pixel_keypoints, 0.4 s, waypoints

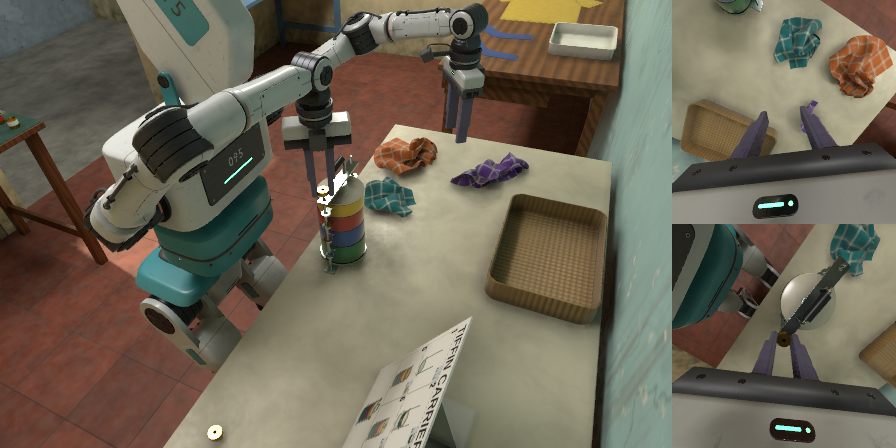R -28 -74 991, 6 75 66, 100 -9 2, 24. L 294 -230 1144, 7 74 66, -16 -65 74, 60. Base. Camera 855, -6 -75 -66

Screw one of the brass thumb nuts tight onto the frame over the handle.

R481374500480444506492449494 L624292501 B500500500
